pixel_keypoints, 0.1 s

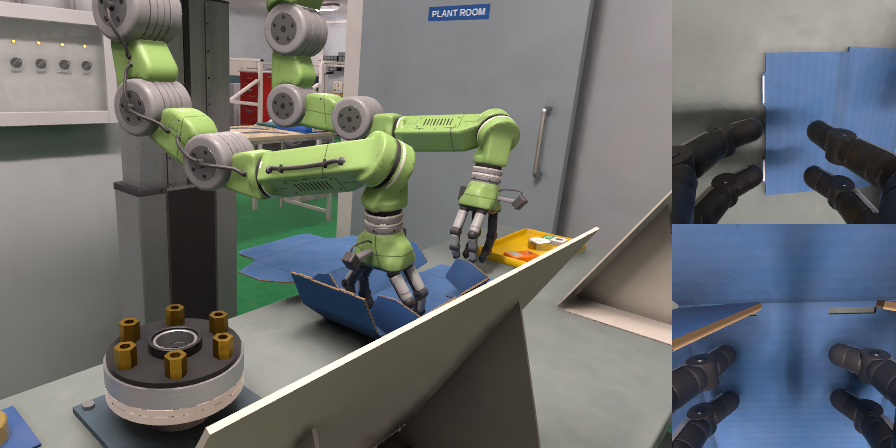R 79 146 862, 4 94 35, -76 -20 62, 62, tips 19 -39 146, 18 38 144, -18 42 146, -18 -42 147. L 277 61 1091, -18 98 11, -62 -3 -78, 30, tips 18 23 147, 18 -23 147, -18 -23 146, -18 23 147. Base. Camera 1269, 5 -96 -27

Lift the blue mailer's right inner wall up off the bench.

R543548506566660507522633510t500498501i500504503m500500500r500500500 L643473507626557505637555509t500500500i500500500m500500501r500500500 B500500500
